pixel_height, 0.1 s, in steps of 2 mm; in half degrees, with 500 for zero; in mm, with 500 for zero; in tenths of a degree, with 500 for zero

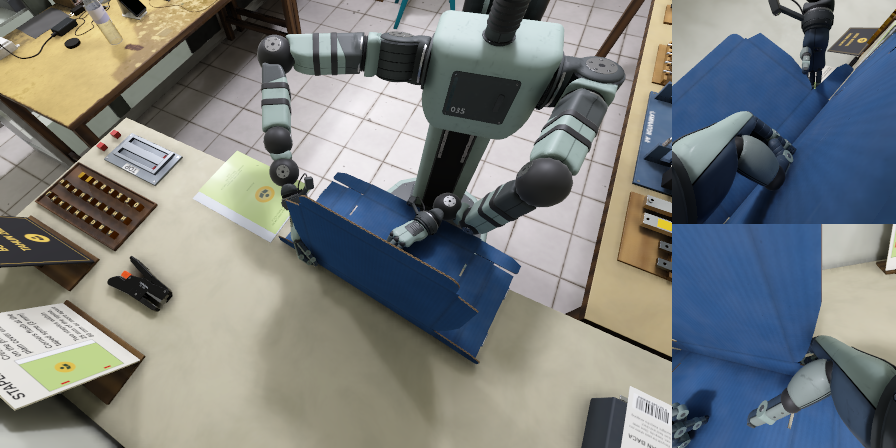R -77 743 350, 77 53 -35, -54 27 -80, 81, tips 13 -11 103, 18 88 105, 4 89 105, -11 85 103. L 71 798 347, -59 69 -43, 56 72 40, 0, tips 18 -37 68, 14 -40 105, 5 -36 63, -9 -34 56. Base. Camera 1606, -6 87 48, 100 6 0

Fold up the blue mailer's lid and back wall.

R317247435511500493500t500500500i500501499m500500500r501505499 L382256398499500499500t501501501i503513494m500499500r500501500 B500500500
